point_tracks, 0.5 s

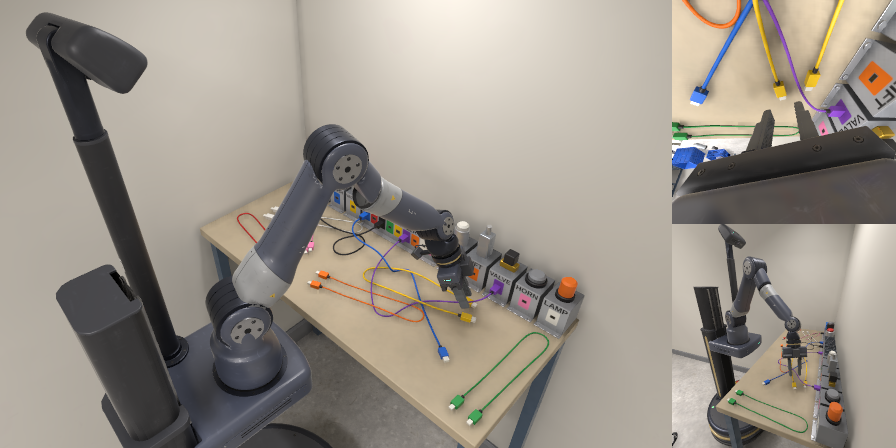R 316 180 1189, 42 80 43, 33 -58 75, 32. Base. Camera 939, -3 -80 -60
0: (448.5, 259.1, 1.137)
1: (462.7, 304.1, 1.169)
2: (465.6, 289.5, 1.208)
base: (0.000, 0.000, 0.000)

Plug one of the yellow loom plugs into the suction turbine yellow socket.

0: (452.5, 266.7, 1.143)
1: (463.1, 312.1, 1.176)
2: (466.9, 297.7, 1.214)
